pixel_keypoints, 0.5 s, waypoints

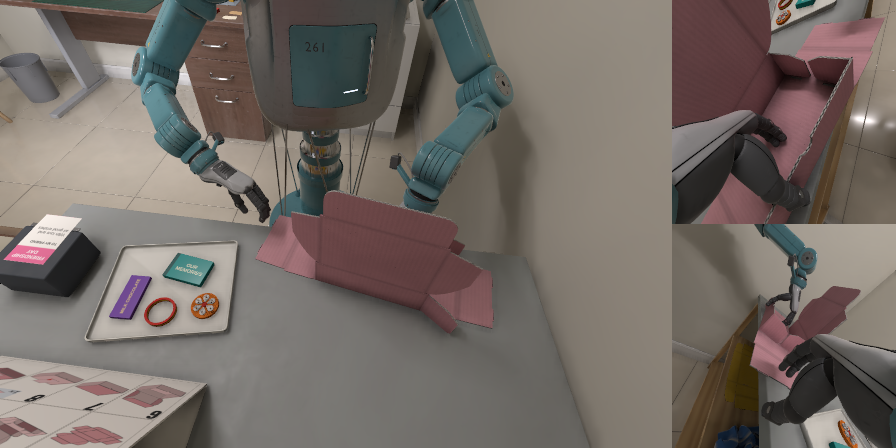R -194 -29 729, 22 73 65, 83 22 -51, 52, tips 15 13 124, 21 80 125, 4 80 125. L 132 50 695, 16 41 90, 59 -77 25, 77, tips 13 -2 124, 22 -93 125, 4 -94 125. Base. Camera 1333, 5 -63 -77

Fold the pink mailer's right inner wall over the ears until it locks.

R407440642415491624435501620t500500501i500499500m500500500 L557505519567513513548555523t500497501i501501501m500501500 B500500500
